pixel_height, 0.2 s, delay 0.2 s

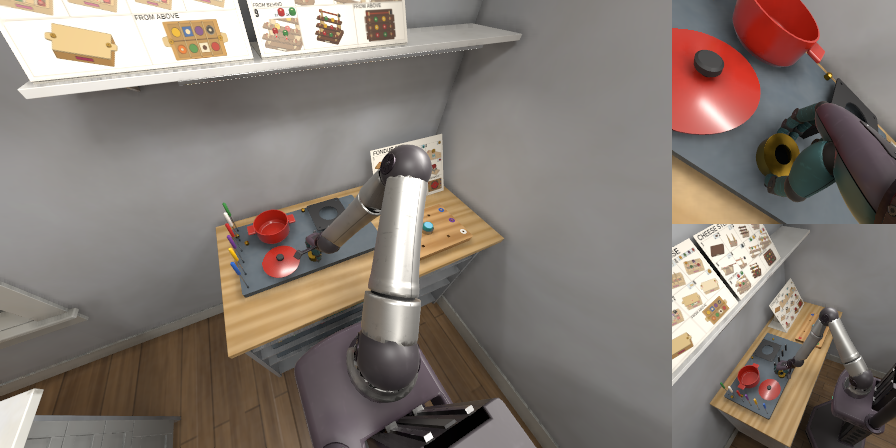R -88 786 517, 0 100 0, -48 0 88, 49, tips 15 15 124, 24 79 125, 6 79 125, -10 40 60, -21 40 54. Base. Camera 832, 0 76 65, 100 0 0

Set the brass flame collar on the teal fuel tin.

R316249067500502501485t501517498i499491499m500491498r500502496l500502497 B500500500
